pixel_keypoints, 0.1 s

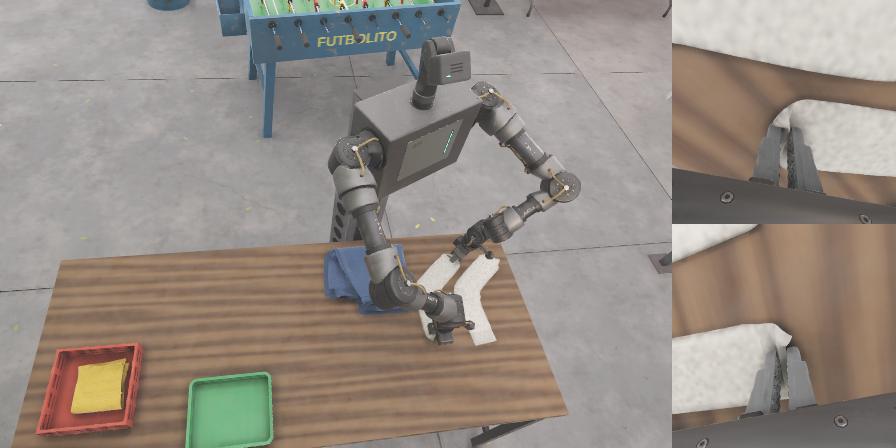R 359 386 1503, 8 48 87, 14 86 -49, 9. L 465 136 1687, -23 51 83, -70 50 -50, 9. Base. Camera 2239, 8 -57 -82

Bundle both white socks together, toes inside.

R605647503600658501601666504 L630529500614553502617549498 B500500500
